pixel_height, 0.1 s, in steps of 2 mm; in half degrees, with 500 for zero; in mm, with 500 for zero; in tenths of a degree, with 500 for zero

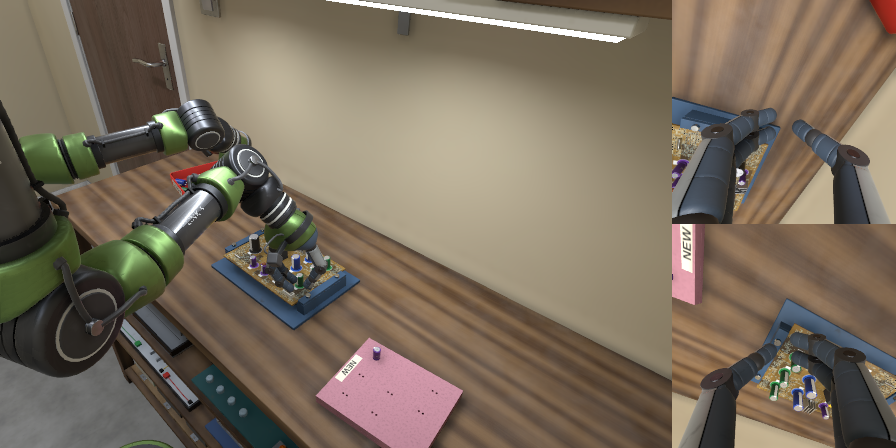R -64 550 630, 8 100 4, -98 7 19, 15, tips 0 -16 146, 12 15 146, -12 15 147. L -204 533 921, 11 98 16, 41 -19 89, 17, tips 0 18 145, 12 -17 147, -12 -16 146. Base. Camera 1415, 0 56 83, 100 -1 0

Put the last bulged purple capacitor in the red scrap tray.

R317291433501517503499t500500500i500501500m500500500 L253210441492507506501t500501500i500500500m500500500 B500500500
